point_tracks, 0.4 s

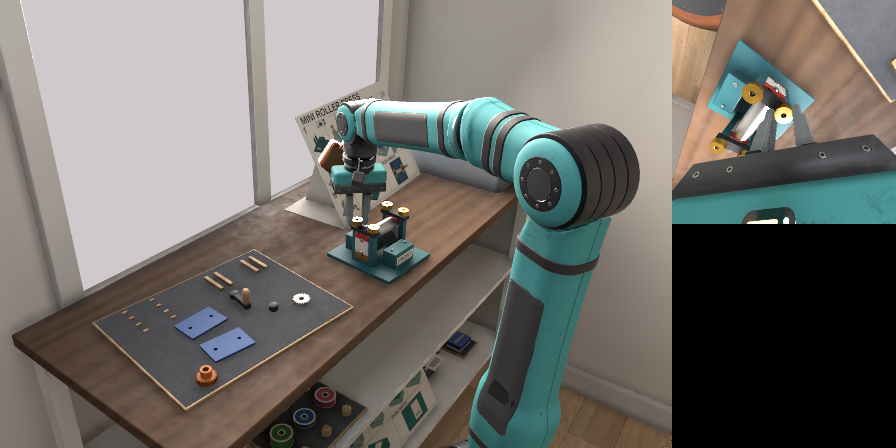R 46 -12 1343, -2 88 48, -99 7 -16, 22. Camera 740, 2 -88 -47
0: (358.1, 167.4, 1.286)
1: (365.6, 217.1, 1.347)
2: (346.7, 218.4, 1.340)

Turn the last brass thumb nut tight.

0: (358.0, 167.9, 1.284)
1: (361.5, 221.2, 1.330)
2: (351.6, 215.9, 1.351)
